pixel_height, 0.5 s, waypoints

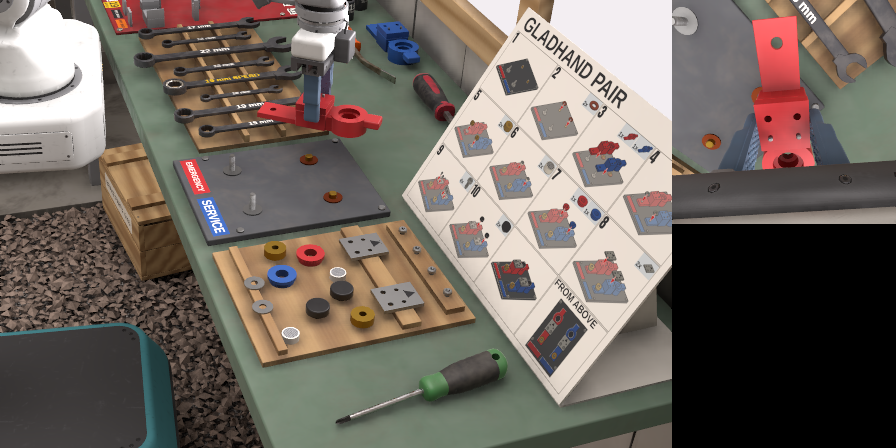R 12 688 1284, 1 100 0, 29 0 96, 42. Base. Camera 775, 3 57 82, 100 -5 0

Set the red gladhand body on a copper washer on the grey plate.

R283117083499428501487 B500500500
